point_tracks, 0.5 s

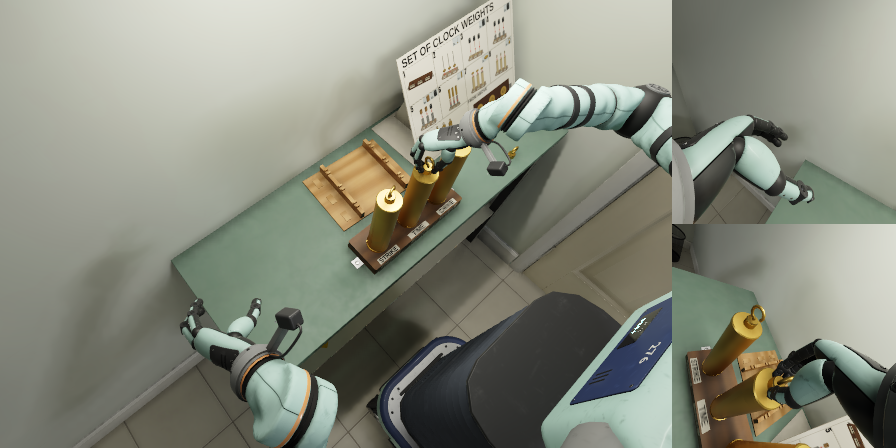R 180 -110 757, -1 46 89, -94 -30 14, 11, tips 13 27 105, 20 51 105, 6 52 106. L -153 117 549, -8 -39 92, 100 -7 6, 66, tips 13 0 105, 20 -79 106, 5 -79 105. Base. Camera 866, 2 -46 -89
0: (443.6, 124.0, 0.650)
1: (435.3, 168.6, 0.755)
2: (419.7, 164.1, 0.759)
3: (0.013, 0.027, 0.105)
4: (0.020, 0.051, 0.105)
5: (0.006, 0.052, 0.106)
10: (207.8, 368.3, 0.438)
11: (257.3, 303.5, 0.551)
12: (195.1, 308.4, 0.546)
13: (0.013, 0.000, 0.105)
14: (0.020, -0.079, 0.106)
15: (0.005, -0.079, 0.105)
base: (0.000, 0.000, 0.000)

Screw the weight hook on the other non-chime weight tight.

0: (443.6, 123.7, 0.650)
1: (428.9, 170.0, 0.752)
2: (425.0, 161.8, 0.761)
3: (0.014, 0.041, 0.100)
4: (0.019, 0.045, 0.103)
5: (0.005, 0.045, 0.103)
10: (207.2, 368.5, 0.438)
11: (256.7, 303.6, 0.551)
12: (194.6, 308.5, 0.546)
13: (0.012, 0.000, 0.105)
